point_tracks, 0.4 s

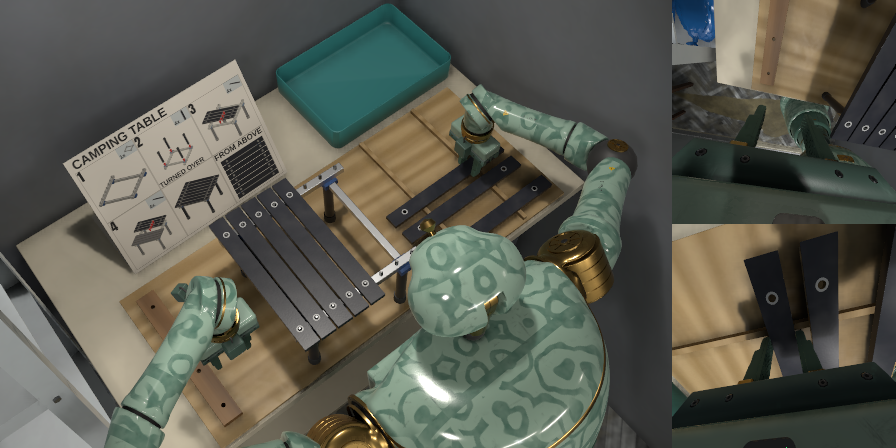R 306 -136 1826, 2 51 86, 61 67 -42, 33. L -182 222 1380, 3 50 87, 80 -54 28, 50. Base. Camera 1557, -3 -50 -86
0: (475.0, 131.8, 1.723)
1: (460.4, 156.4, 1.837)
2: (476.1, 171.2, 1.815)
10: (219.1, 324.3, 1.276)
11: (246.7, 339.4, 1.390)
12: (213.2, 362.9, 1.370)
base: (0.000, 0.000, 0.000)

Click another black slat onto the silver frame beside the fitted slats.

0: (478.4, 112.9, 1.665)
1: (464.1, 141.4, 1.777)
2: (478.7, 152.5, 1.760)
10: (218.9, 324.3, 1.276)
11: (246.5, 339.5, 1.390)
12: (213.0, 362.9, 1.370)
